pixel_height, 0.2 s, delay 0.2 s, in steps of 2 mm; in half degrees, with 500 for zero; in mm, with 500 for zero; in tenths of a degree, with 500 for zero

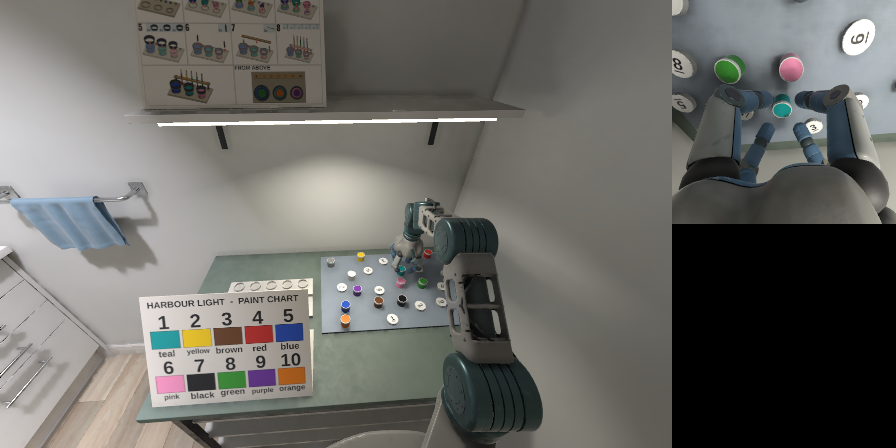R 266 689 674, 0 99 10, -67 -7 74, 47, tips 0 -33 158, 33 0 158, 0 33 158, -33 0 158. Base. Camera 1565, 0 59 81, 100 0 0

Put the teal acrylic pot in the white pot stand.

R402263434501501500499t500499500i500500500m500500500r500500500 B500500500
